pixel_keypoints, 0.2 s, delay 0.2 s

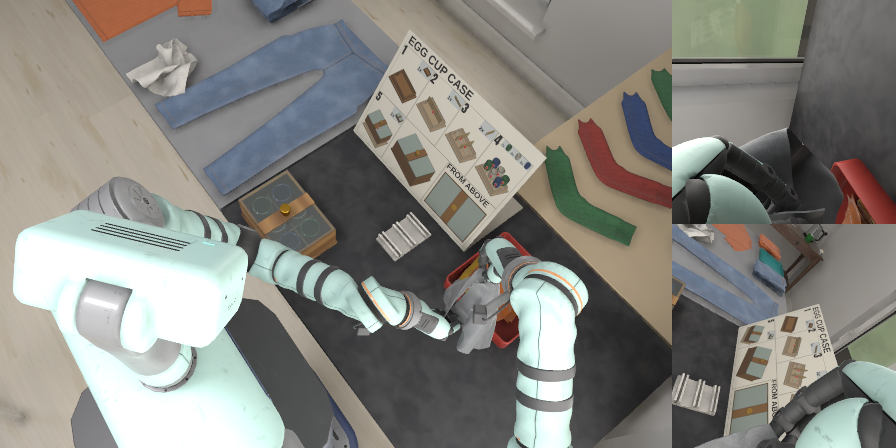R 242 76 917, 0 40 92, -11 -91 40, 0, tips 15 36 103, 17 49 105, 3 47 104. L 203 171 1083, 42 -15 90, -78 -56 27, 0, tips 14 -36 103, 18 -46 105, 4 -47 105. Base. Camera 1228, 0 -43 -90

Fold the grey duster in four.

R670529500t499513495i500489496m500497498 Lt501488495i499508497m500503498 B500500500
